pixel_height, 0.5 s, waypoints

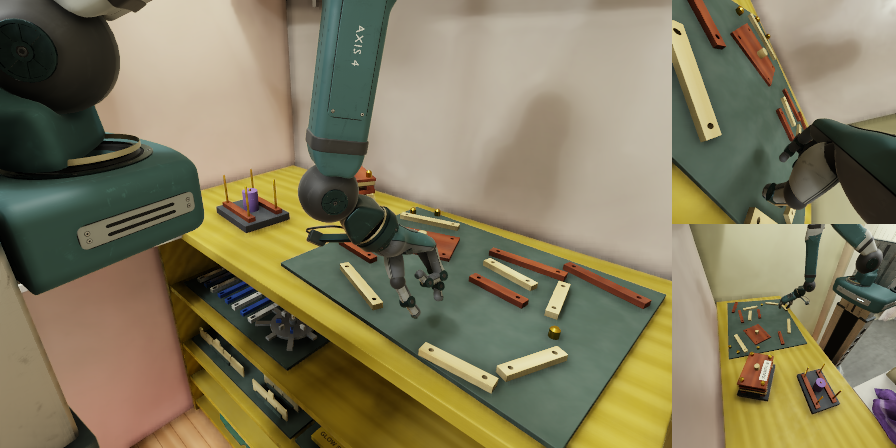R 132 359 496, 31 91 -26, 78 -8 62, 23, tips 15 21 125, 16 73 126, 6 43 74. Base. Camera 424, 0 42 91, 100 1 0

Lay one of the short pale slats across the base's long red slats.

R433330055485501498501t500500500i500500500m500499500 B500500500
